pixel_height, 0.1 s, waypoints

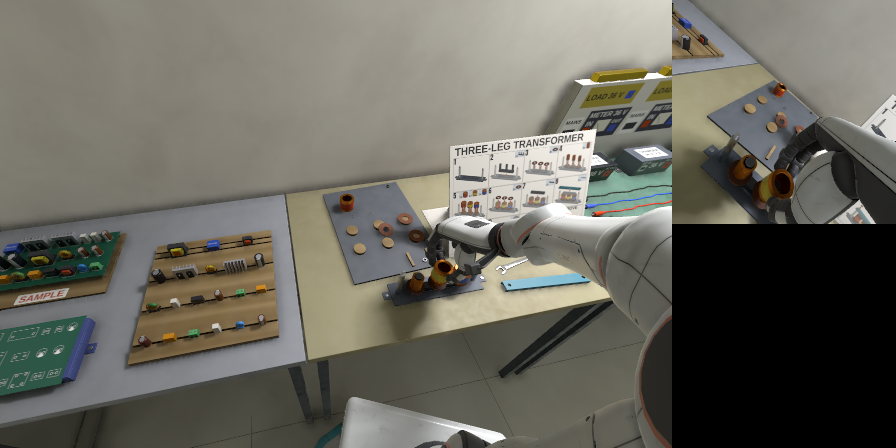R 267 618 433, 0 100 0, -36 0 93, 38, tips 21 37 176, 33 96 178, 8 96 178, -14 61 79, -31 59 72. Base. Camera 711, 0 73 68, 100 0 0

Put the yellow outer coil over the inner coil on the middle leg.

R441272069500500499485t501517496i499494498m500492497r500500500l501499501 B500500500
